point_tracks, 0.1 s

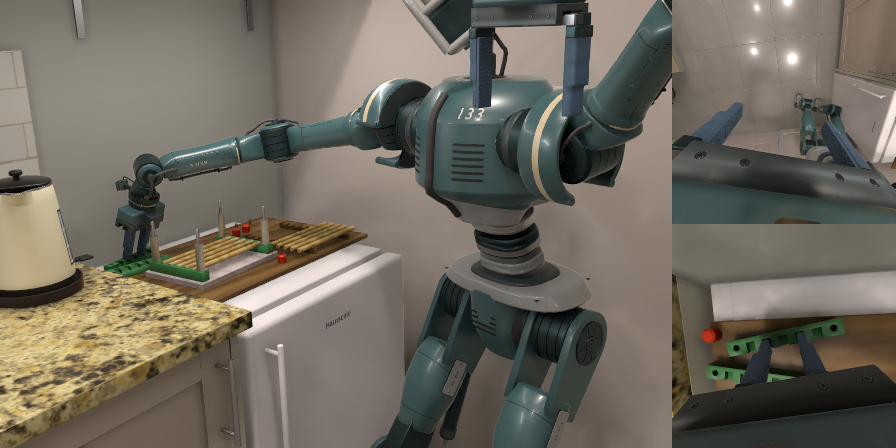R -472 63 1663, -26 87 41, 45 -26 85, 37. L 195 -128 733, 4 96 27, -56 -20 81, 110. Base. Camera 535, -4 -96 -27
0: (141.5, 204.5, 1.614)
1: (125.1, 253.6, 1.638)
2: (142.0, 246.4, 1.687)
10: (527.2, -23.9, 0.701)
11: (478.1, 95.1, 0.786)
12: (575.6, 102.9, 0.681)
base: (0.000, 0.000, 0.000)

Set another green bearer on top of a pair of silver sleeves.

0: (141.8, 207.0, 1.616)
1: (125.5, 256.0, 1.640)
2: (142.3, 248.7, 1.689)
10: (527.5, -24.2, 0.701)
11: (478.3, 94.9, 0.786)
12: (575.8, 102.6, 0.681)
